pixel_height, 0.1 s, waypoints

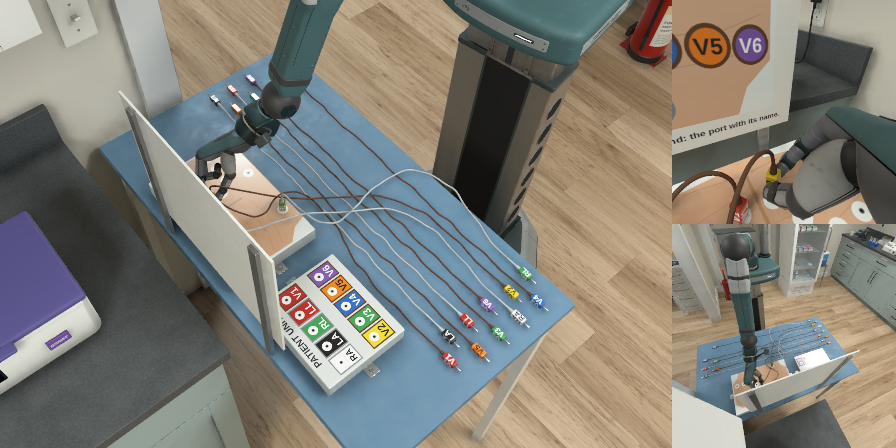R -236 1123 817, -13 81 -58, -98 -2 19, 0, tips 15 36 124, 16 58 125, 6 44 63. Base. Camera 1199, 1 83 55, 100 -1 0

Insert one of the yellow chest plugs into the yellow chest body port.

R212194071498502500499t502515495i503484494m500500500 B500500500
